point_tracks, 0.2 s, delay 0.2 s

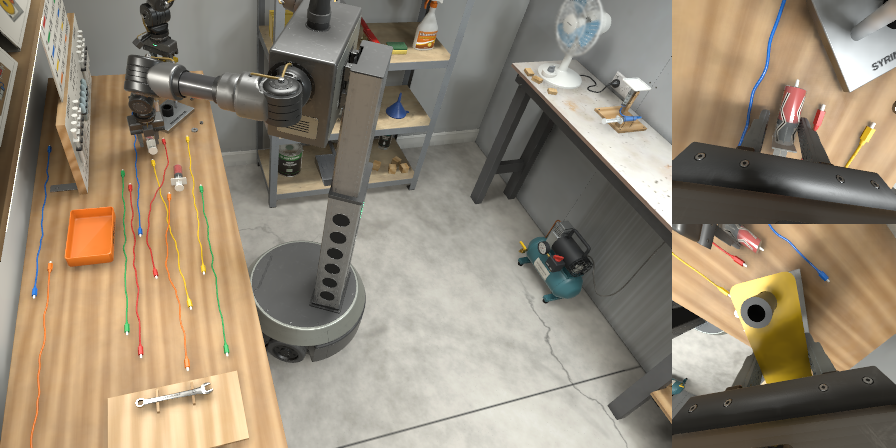R -611 -544 1787, -12 68 73, -91 -36 18, 51. L -658 -290 1775, -20 51 83, 90 -23 36, 40. Base. Camera 2050, 12 -68 -73
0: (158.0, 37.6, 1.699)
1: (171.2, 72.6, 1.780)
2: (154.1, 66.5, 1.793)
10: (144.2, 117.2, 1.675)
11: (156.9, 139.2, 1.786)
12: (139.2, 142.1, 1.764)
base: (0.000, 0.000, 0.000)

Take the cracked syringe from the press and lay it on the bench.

0: (158.1, 37.6, 1.699)
1: (170.0, 72.1, 1.781)
2: (155.5, 67.0, 1.792)
10: (144.3, 115.9, 1.670)
11: (157.0, 138.1, 1.781)
12: (139.3, 141.0, 1.760)
